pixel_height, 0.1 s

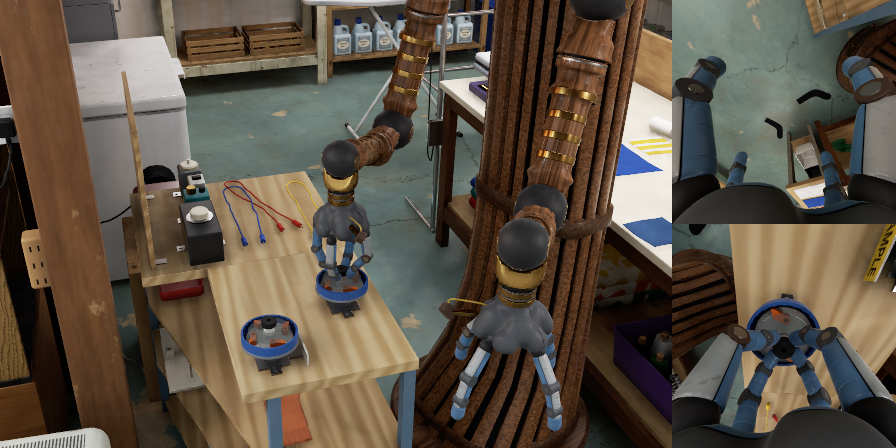R 6 992 1556, 0 100 0, -93 0 38, 24, tips 0 -22 178, 21 3 179, 3 22 179, -23 1 178. L 286 911 1058, 0 100 0, -58 0 82, 195, tips 0 110 179, 110 0 179, 0 -110 179, -110 0 179. Base. Camera 1089, 0 49 87, 100 1 0

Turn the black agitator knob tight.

R341268097500509500485t500522487i468508479m489466477r533489477 L504383178500500500500 B500500500
